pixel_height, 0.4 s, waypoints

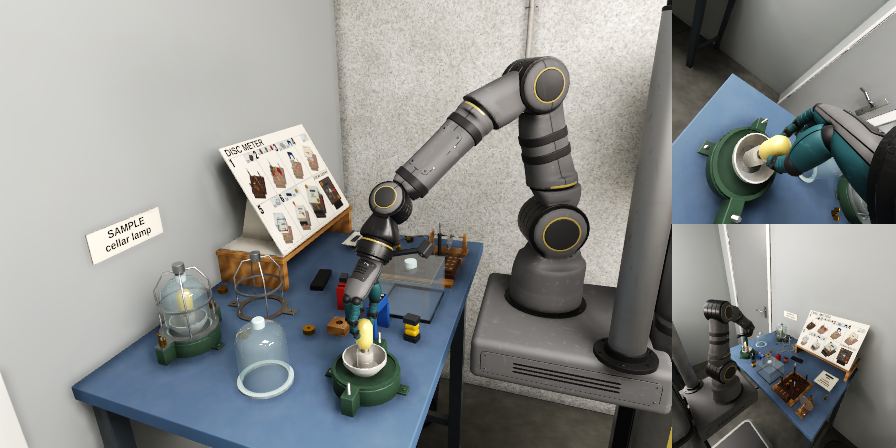R 20 421 658, 1 100 -1, -67 0 -74, 14, tips 11 20 104, 13 57 105, 5 37 53. Base. Camera 532, -2 33 94, 100 6 0

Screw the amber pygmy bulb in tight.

R363327111501555501486t503513497i502487496m500499501 B500500500
